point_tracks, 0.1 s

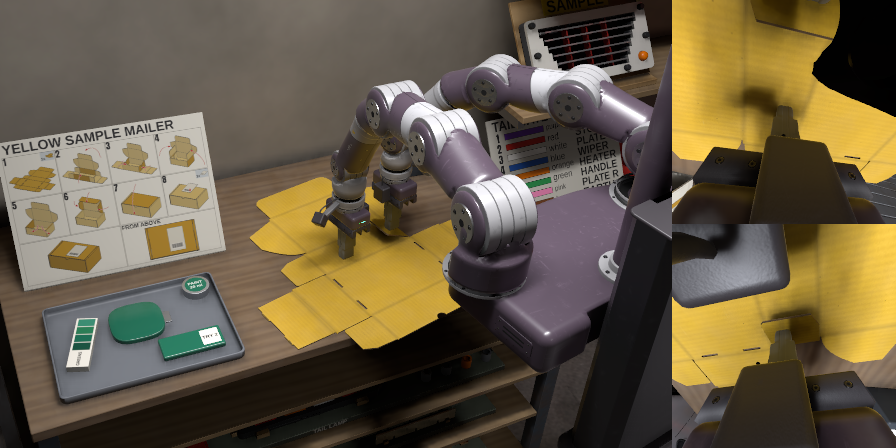R 124 -3 1955, -2 80 60, -60 -49 64, 0. L 22 59 1906, -3 80 59, 61 49 -63, 0. Base. Camera 2050, 3 -80 -60
0: (394.1, 176.7, 1.883)
1: (393.8, 224.0, 1.949)
2: (388.1, 219.6, 1.961)
10: (347.1, 205.2, 1.835)
11: (348.0, 252.9, 1.900)
12: (342.3, 248.2, 1.912)
base: (0.000, 0.000, 0.000)

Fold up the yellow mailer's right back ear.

0: (391.9, 183.0, 1.890)
1: (391.4, 229.9, 1.956)
2: (385.6, 225.5, 1.968)
10: (339.3, 205.3, 1.820)
11: (340.6, 253.4, 1.885)
12: (334.9, 248.7, 1.898)
